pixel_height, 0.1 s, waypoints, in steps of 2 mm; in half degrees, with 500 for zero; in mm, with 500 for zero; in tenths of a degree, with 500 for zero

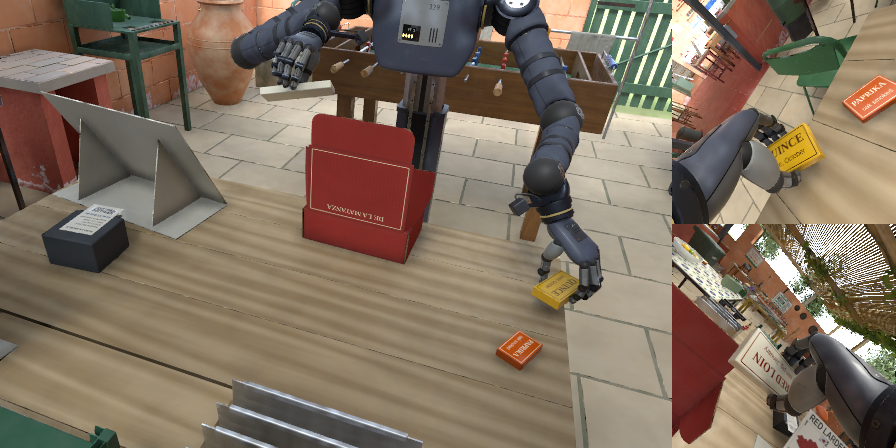R -71 296 1034, -27 84 -47, -16 -52 -84, 53, tips 15 12 125, 21 80 125, 4 80 125, -13 72 121, -27 76 109. L 470 581 751, 0 100 0, -63 0 78, 51, tips 15 -12 124, 21 -77 125, 3 -78 125, -12 -78 122, -27 -73 109. Base. Camera 1422, 3 52 85, 100 -5 0

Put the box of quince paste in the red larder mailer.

R332090563516497504486t502522496i500486498m500492498r500500500l500501500 L560286421500500500486t499479497i500513498m500507498r500503499l500500500 B500500500
